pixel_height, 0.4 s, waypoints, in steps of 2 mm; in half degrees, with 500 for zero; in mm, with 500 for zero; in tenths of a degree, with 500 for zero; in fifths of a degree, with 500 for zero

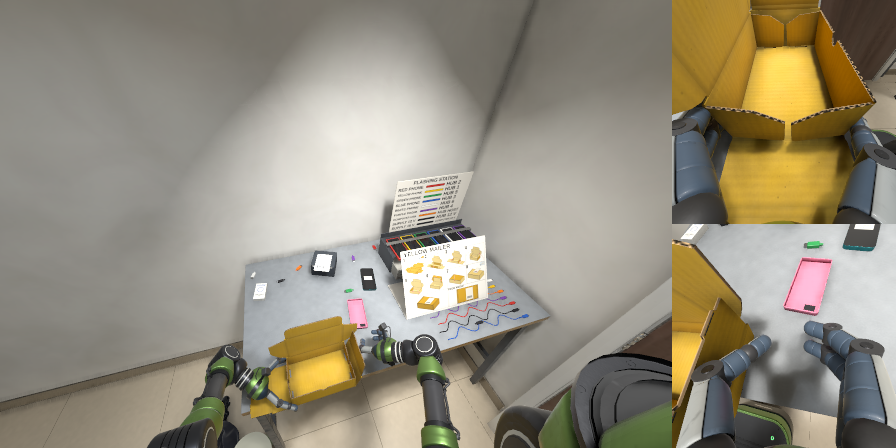R 119 868 451, -40 65 64, 88 9 46, 35, tips 0 -23 142, 12 30 146, -12 29 146. L -152 927 340, 85 46 26, 23 11 -97, 126, tips 0 81 142, 12 -72 145, -12 -69 146. Base. Head -13 37. Camera 1776, 0 60 80, 100 0 0

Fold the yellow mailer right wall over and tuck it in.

R353344455494535509538t500471503i500509501m500510501 L291379424501500500494t500491504i500506502m500505501 B500500500
